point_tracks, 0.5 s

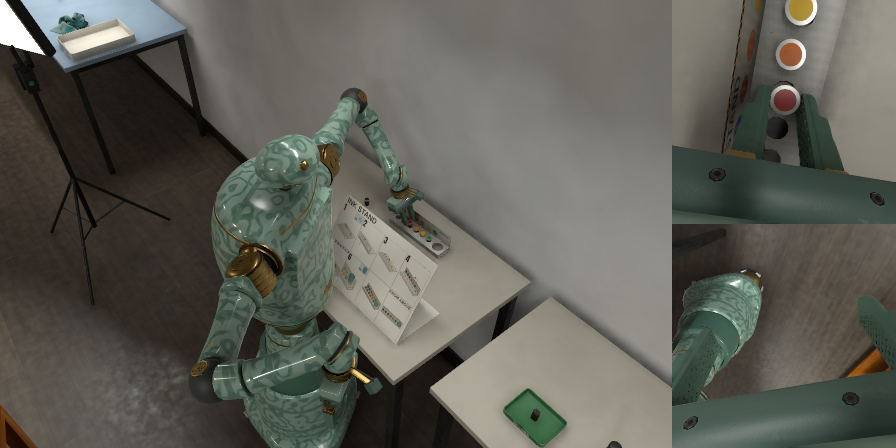R 9 387 1282, 3 72 70, -34 66 -67, 110. L 270 -14 2149, 30 77 57, -77 55 -33, 22. Base. Camera 1541, -3 -72 -70
0: (337.7, 369.0, 1.199)
1: (348.8, 374.0, 1.326)
2: (329.0, 424.9, 1.239)
10: (400.4, 193.4, 2.081)
11: (403.9, 222.4, 2.142)
12: (412.1, 216.2, 2.155)
base: (0.000, 0.000, 0.000)

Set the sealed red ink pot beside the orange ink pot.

10: (400.1, 195.2, 2.089)
11: (402.2, 225.1, 2.148)
12: (413.3, 216.8, 2.166)
